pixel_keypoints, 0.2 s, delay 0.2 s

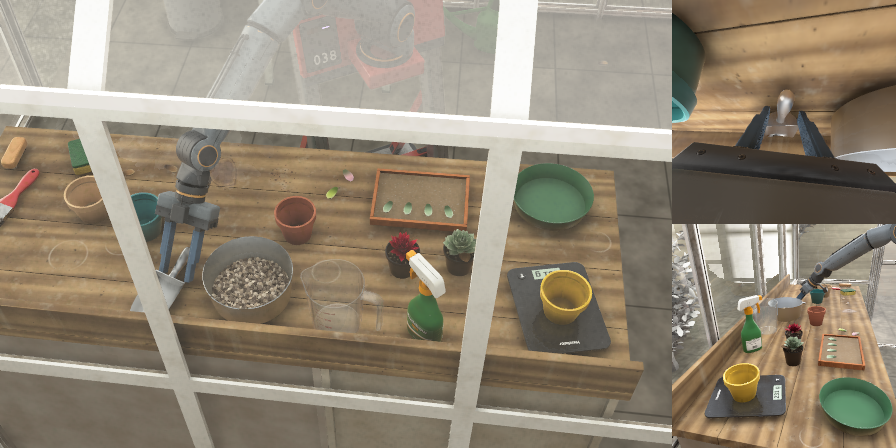R -348 105 1881, -21 95 24, 92 28 -28, 52. Camera 1522, -4 -64 -77

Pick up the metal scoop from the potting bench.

R349497501
